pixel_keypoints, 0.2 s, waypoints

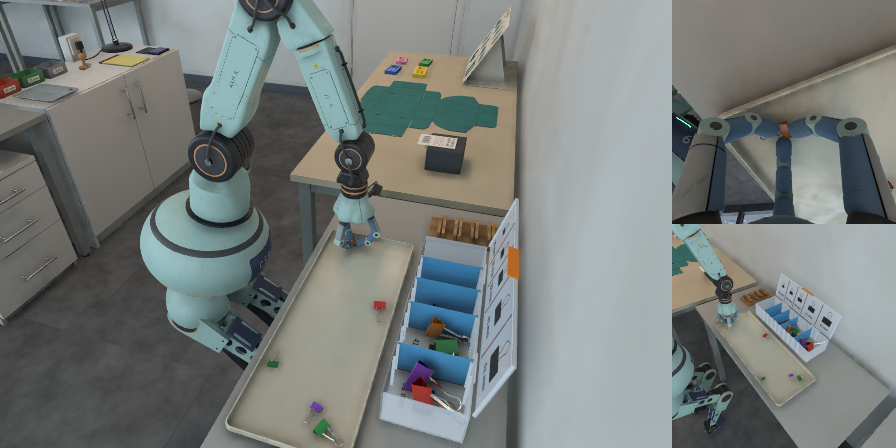R 42 50 1130, 1 81 59, 34 55 -76, 13, tips 0 -15 132, 12 7 132, -12 6 131. Base. Camera 714, 0 -81 -59

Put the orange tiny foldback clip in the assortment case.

R526455475524514473527522481t500501499i497498498m503499499 B500500500
